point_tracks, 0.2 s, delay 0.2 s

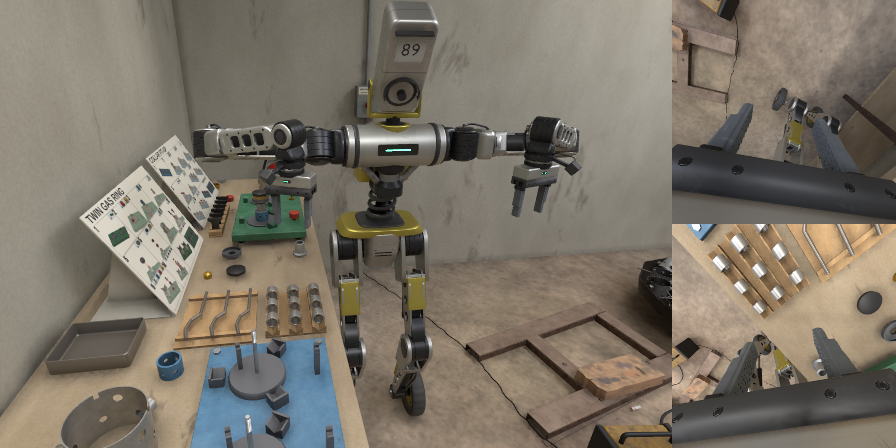R -105 -7 935, -1 92 40, -96 -12 25, 66. L 508 -38 1019, -1 92 40, -91 16 -38, 71. Base. Camera 571, 1 -92 -40
0: (289.7, 172.1, 0.887)
1: (308.3, 222.0, 0.924)
2: (275.3, 218.0, 0.945)
10: (536.4, 164.5, 0.971)
11: (514.0, 211.2, 1.002)
12: (538.7, 206.3, 1.037)
base: (0.000, 0.000, 0.000)

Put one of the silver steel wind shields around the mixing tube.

0: (289.8, 172.1, 0.887)
1: (308.4, 222.0, 0.924)
2: (275.4, 218.0, 0.946)
10: (536.3, 164.4, 0.972)
11: (513.9, 211.1, 1.002)
12: (538.6, 206.2, 1.037)
base: (0.083, 0.000, 0.002)
